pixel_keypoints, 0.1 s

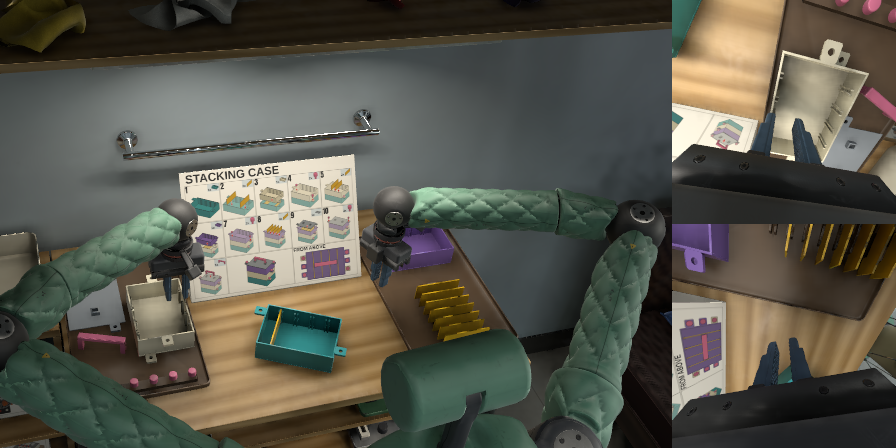R 99 122 1972, -11 76 64, 69 52 -50, 16. L -347 150 1895, -11 76 64, -94 13 -32, 25. Camera 1455, 11 -76 -64

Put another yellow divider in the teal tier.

R574510514562562514571576513 L341540500331604500351599500
